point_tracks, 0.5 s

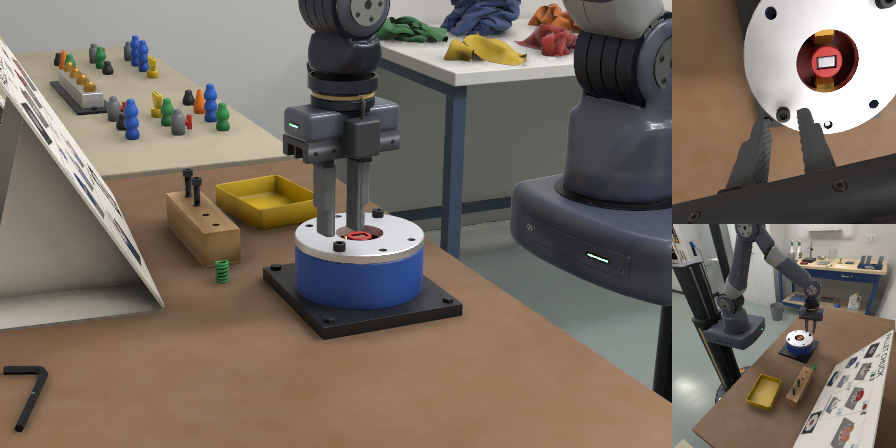R 5 -3 1120, -1 95 32, 83 -17 53, 25. Base. Camera 1329, 0 -95 -33
0: (341.5, 104.6, 1.081)
1: (321.1, 223.3, 1.108)
2: (357.9, 215.9, 1.132)
base: (0.000, 0.000, 0.000)

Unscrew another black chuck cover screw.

0: (339.0, 119.6, 1.088)
1: (322.1, 237.1, 1.116)
2: (354.7, 230.0, 1.137)
